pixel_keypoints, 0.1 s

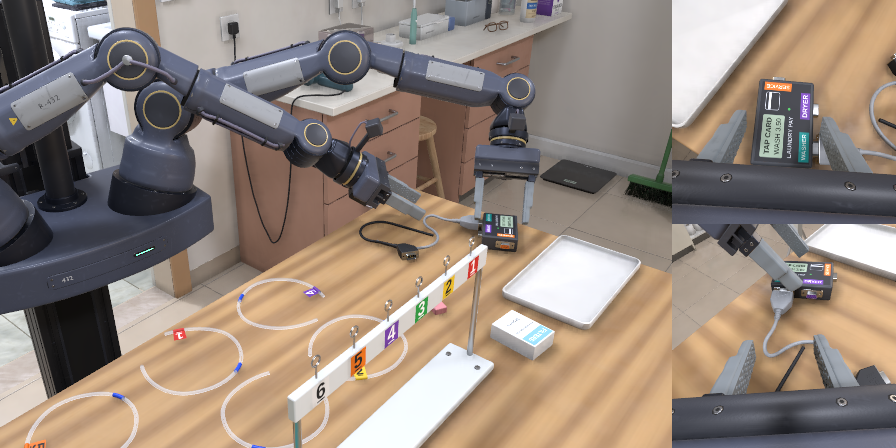R 141 -36 1209, 85 45 27, 2 48 -88, 56. L 293 -16 1196, -13 98 -18, -98 -10 19, 71. Camera 605, 0 -88 -48

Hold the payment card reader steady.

R521421500 L668396500636489500689496500
